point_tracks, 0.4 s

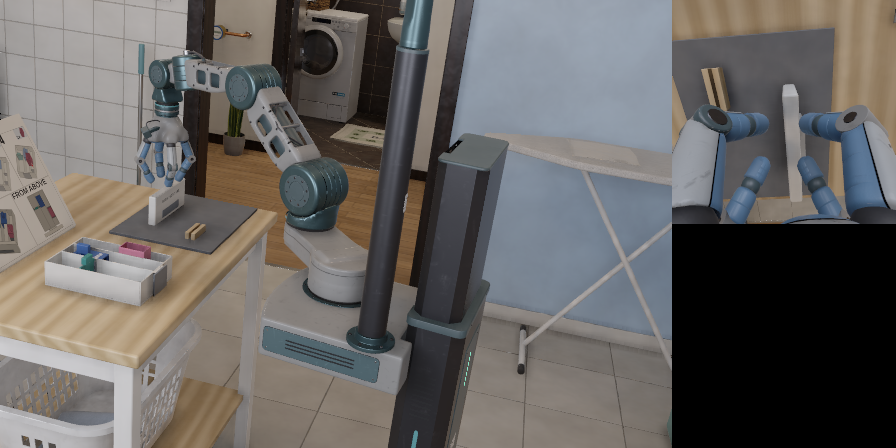R -434 -122 2004, -11 93 36, -45 -37 81, 50, tips 0 -35 157, 35 0 157, 0 35 157, -35 0 157. Base. Camera 797, 11 -92 -36
0: (165.3, 129.0, 1.961)
1: (167.6, 179.3, 1.975)
2: (160.0, 170.5, 2.032)
3: (0.000, -0.035, 0.157)
4: (0.035, 0.000, 0.157)
5: (0.000, 0.035, 0.157)
6: (-0.035, 0.000, 0.157)
base: (0.000, 0.000, 0.000)

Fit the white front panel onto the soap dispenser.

0: (168.2, 130.1, 2.005)
1: (171.4, 179.2, 2.022)
2: (162.1, 170.5, 2.076)
3: (0.000, -0.034, 0.157)
4: (0.035, 0.000, 0.158)
